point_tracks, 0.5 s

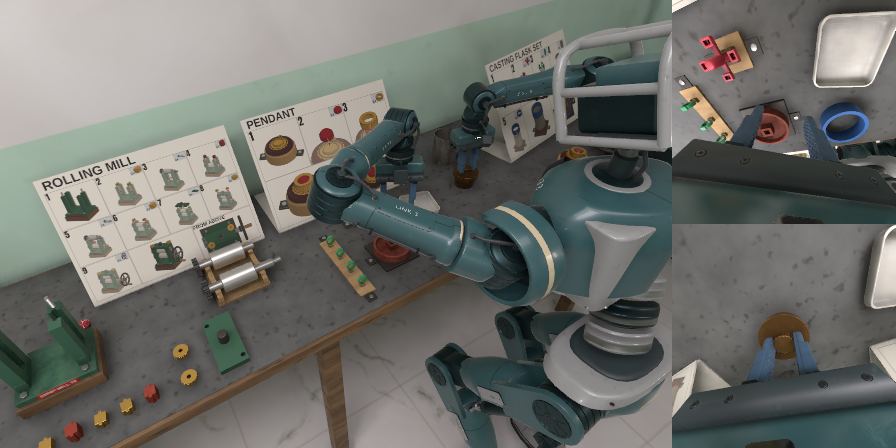R 372 -164 1184, 7 74 67, -94 27 -21, 27. L 153 -49 1035, 5 85 53, 100 -3 -3, 56. Base. Camera 748, -6 -74 -67
0: (472.4, 128.0, 1.103)
1: (472.9, 163.5, 1.189)
2: (458.6, 167.5, 1.179)
10: (398.1, 158.6, 0.972)
11: (411.8, 202.9, 1.034)
12: (381.1, 203.9, 1.037)
base: (0.000, 0.000, 0.000)

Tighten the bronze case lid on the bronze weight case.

0: (472.3, 128.6, 1.104)
1: (468.6, 167.5, 1.179)
2: (462.4, 164.9, 1.190)
10: (397.9, 158.5, 0.972)
11: (411.7, 202.8, 1.034)
12: (381.0, 203.9, 1.037)
